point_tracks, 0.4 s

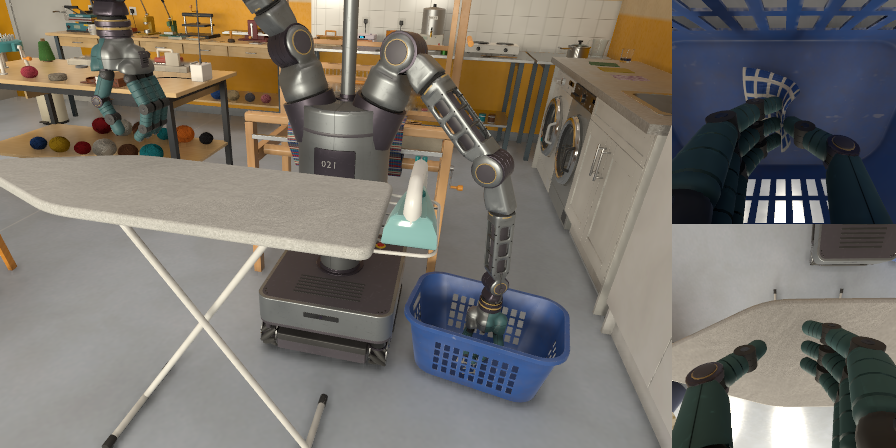R -565 -270 1261, -2 89 46, 97 13 -20, 60, tips 0 -45 232, 37 42 235, 0 43 235, -37 43 235. L 575 522 1827, -3 89 46, 91 21 -36, 1, tips 0 13 230, 37 -15 235, 0 -17 233, -37 -15 235. Camera 1340, 3 -89 -46
0: (123.2, 81.3, 1.206)
1: (119.1, 124.7, 1.269)
2: (144.3, 127.1, 1.253)
3: (0.000, -0.045, 0.232)
4: (0.037, 0.042, 0.235)
5: (0.000, 0.043, 0.235)
6: (-0.037, 0.043, 0.235)
10: (483.1, 329.5, 1.772)
11: (480.6, 353.6, 1.823)
12: (475.2, 351.9, 1.831)
13: (0.000, 0.013, 0.230)
14: (0.037, -0.015, 0.235)
15: (0.000, -0.017, 0.233)
16: (-0.037, -0.015, 0.235)

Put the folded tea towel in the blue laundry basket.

0: (123.2, 81.3, 1.206)
1: (119.1, 124.7, 1.269)
2: (144.4, 127.1, 1.253)
3: (0.000, -0.046, 0.232)
10: (484.5, 329.4, 1.769)
11: (487.5, 355.3, 1.812)
12: (470.9, 350.2, 1.836)
13: (0.000, 0.040, 0.232)
14: (0.037, -0.036, 0.234)
15: (0.000, -0.036, 0.235)
16: (-0.037, -0.036, 0.234)
